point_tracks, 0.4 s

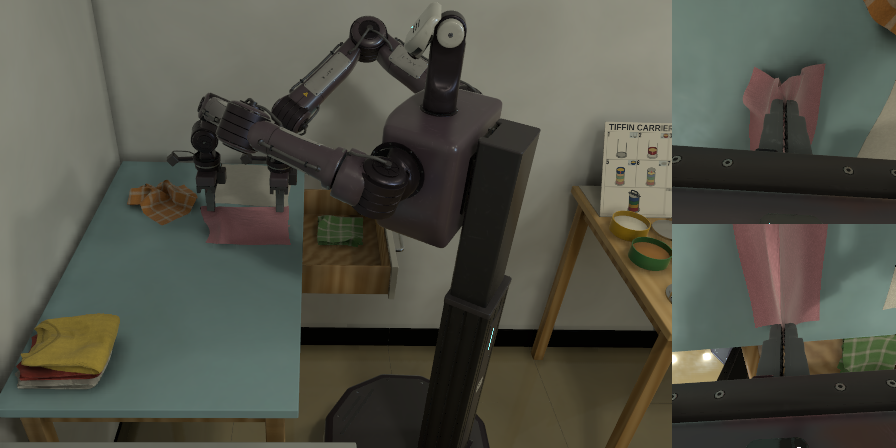R -152 -47 1660, -5 82 57, -3 -57 82, 2. L -337 -50 1650, -4 82 57, -3 -57 82, 2. Base. Camera 1868, 4 -82 -57
0: (278.8, 167.1, 1.591)
1: (278.7, 207.8, 1.651)
2: (279.1, 203.4, 1.669)
10: (206.7, 165.6, 1.582)
11: (210.6, 202.2, 1.659)
12: (209.5, 206.7, 1.641)
base: (0.000, 0.000, 0.000)

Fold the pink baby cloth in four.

0: (288.4, 160.6, 1.564)
1: (288.1, 202.1, 1.625)
2: (288.4, 198.0, 1.641)
10: (215.4, 159.3, 1.554)
11: (219.0, 197.1, 1.631)
12: (218.0, 201.1, 1.615)
